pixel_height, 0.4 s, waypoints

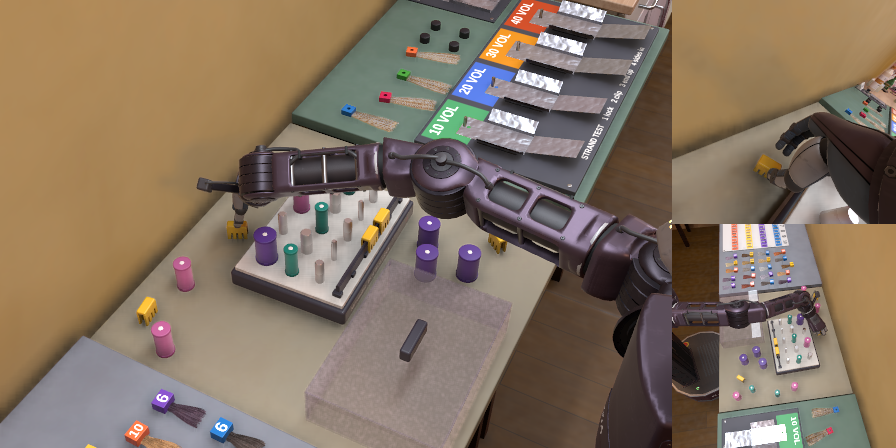R -164 997 1038, -26 97 1, 3 0 100, 25, tips 12 21 104, 20 58 105, 5 58 105, -8 34 56, -18 33 50. Base. Camera 1049, 0 70 71, 100 1 0

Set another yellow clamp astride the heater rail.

R239222030500500500490t500505500i500496500m500495500r500500500l500500500
